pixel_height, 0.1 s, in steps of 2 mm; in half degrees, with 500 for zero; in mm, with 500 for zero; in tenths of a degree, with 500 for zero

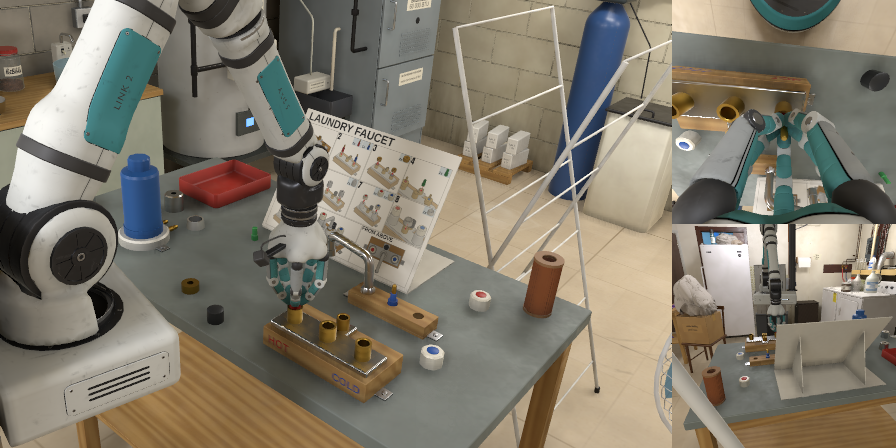R -28 657 1012, 0 100 0, -4 0 100, 7, tips 0 -10 146, 10 -3 147, 7 9 146, -7 10 147, -11 -3 147. Base. Camera 1609, 3 45 89, 100 -6 0

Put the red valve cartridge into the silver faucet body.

R294294476500500500501t500499500i501500500m500501500r500501500l499500500
